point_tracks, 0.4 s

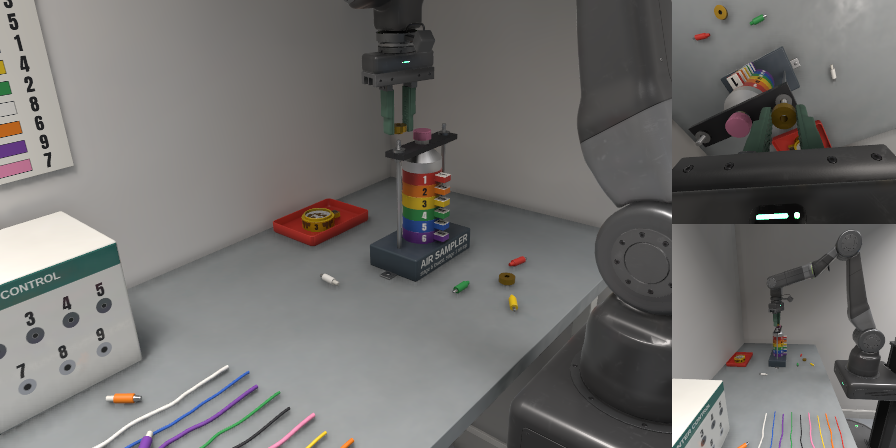R 105 -167 981, 5 91 40, -90 22 -38, 26. Base. Camera 1323, -5 -91 -40
0: (396.9, 50.7, 0.933)
1: (409.1, 122.2, 0.990)
2: (385.6, 126.3, 0.973)
base: (0.000, 0.000, 0.000)

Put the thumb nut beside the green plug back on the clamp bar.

0: (396.5, 62.4, 0.940)
1: (402.2, 133.9, 0.992)
2: (392.1, 135.8, 0.985)
